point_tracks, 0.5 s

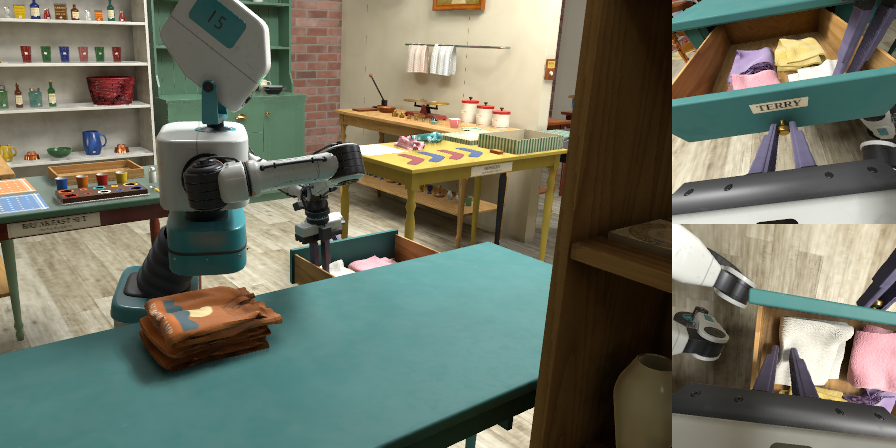R -42 148 1790, 5 94 34, 83 -23 51, 20. L 18 113 1961, 41 81 -42, -83 14 -54, 21. Base. Camera 1350, 2 -96 -29
0: (318.0, 235.4, 1.750)
1: (314.7, 276.1, 1.780)
2: (326.4, 272.3, 1.801)
10: (325.5, 227.9, 2.012)
11: (335.3, 259.9, 1.949)
12: (346.2, 257.7, 1.972)
base: (0.000, 0.000, 0.000)

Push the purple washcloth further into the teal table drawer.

0: (317.8, 225.9, 1.740)
1: (314.4, 266.9, 1.770)
2: (326.2, 263.2, 1.791)
10: (325.8, 228.0, 2.012)
11: (338.6, 259.2, 1.956)
12: (343.9, 258.1, 1.967)
